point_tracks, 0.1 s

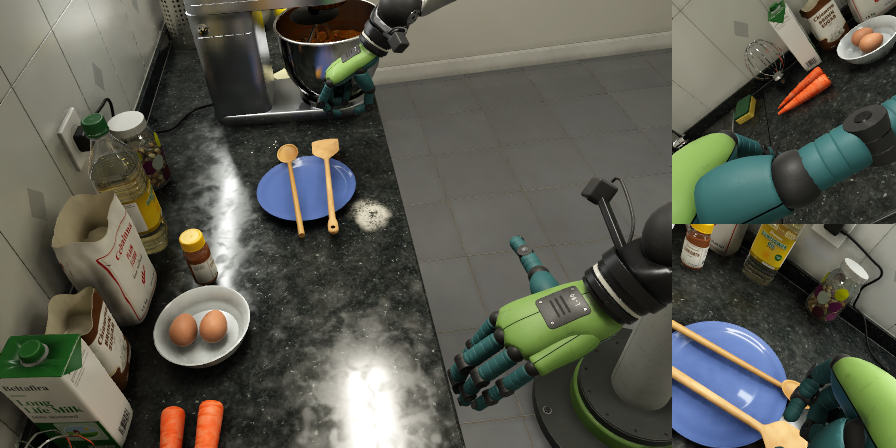R 23 -209 1060, 7 78 63, -99 11 -1, 11, tips 17 28 106, 18 66 108, 6 44 74, -10 40 66, -21 39 59. L 187 155 589, -4 73 68, 99 -8 14, 76, tips 123 -15 39, 21 -106 124, 4 -106 125, -13 -107 122, -29 -103 103. Camera 1614, -9 -72 -69
0: (342.8, 55.6, 0.984)
1: (354.9, 114.6, 1.060)
2: (338.8, 116.3, 1.059)
3: (0.017, 0.028, 0.106)
4: (0.018, 0.066, 0.108)
5: (0.006, 0.044, 0.074)
6: (-0.010, 0.040, 0.066)
7: (-0.021, 0.039, 0.059)
10: (541.6, 295.4, 0.507)
11: (550.4, 361.7, 0.596)
12: (466.5, 372.7, 0.582)
13: (0.123, -0.015, 0.039)
14: (0.021, -0.106, 0.124)
15: (0.004, -0.106, 0.125)
16: (-0.013, -0.107, 0.122)
17: (-0.029, -0.103, 0.103)

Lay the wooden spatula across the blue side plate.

0: (346.4, 50.8, 0.977)
1: (359.2, 108.0, 1.059)
2: (343.1, 110.0, 1.059)
4: (0.018, 0.065, 0.108)
10: (541.3, 295.4, 0.508)
11: (550.2, 361.8, 0.596)
12: (466.3, 372.7, 0.582)
13: (0.124, -0.015, 0.040)
17: (-0.028, -0.104, 0.102)
